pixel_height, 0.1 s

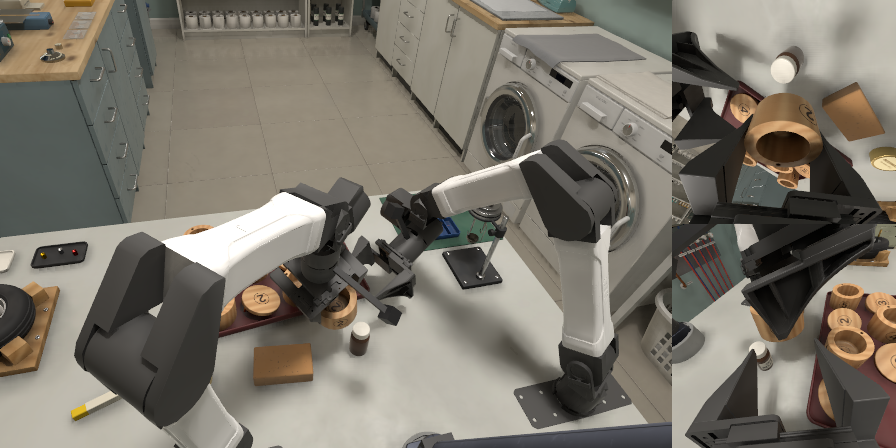R 81 580 488, -69 39 -61, -69 -8 72, 75. L 34 585 441, -1 94 33, -71 22 -66, 74. Camera 690, 4 67 74, 100 -6 0

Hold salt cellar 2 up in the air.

R360281110 L336301105501499500494
